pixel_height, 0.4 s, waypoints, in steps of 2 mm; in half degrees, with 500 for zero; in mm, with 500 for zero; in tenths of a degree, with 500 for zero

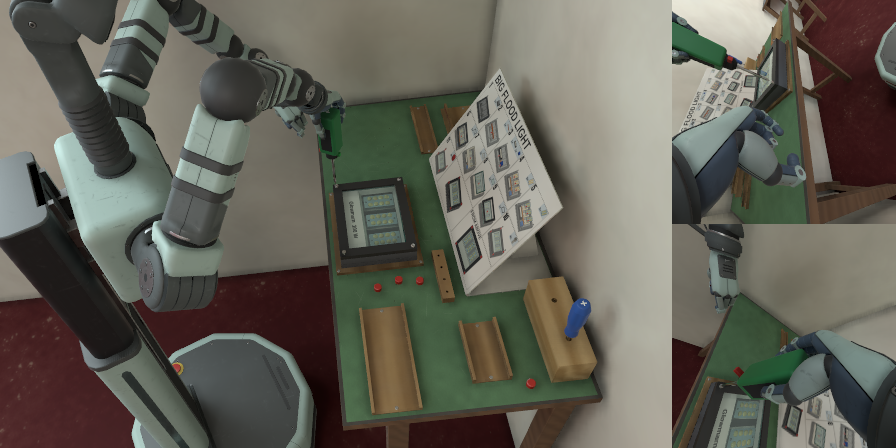R -87 846 979, 8 100 -1, 39 -2 92, 36, tips 10 11 105, 19 60 106, 4 60 106, -11 60 102. L -185 1015 1154, 19 98 7, -60 6 80, 20, tips 14 -17 90, 14 -62 91, 5 -37 62, -8 -34 56. Base. Camera 1869, -6 77 64, 100 8 0

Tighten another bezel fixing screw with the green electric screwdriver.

R326124511500500500485t503528494i499487497m500490497r500497499 L295131427t500500500i500500500m500500500r500500500 B500500500
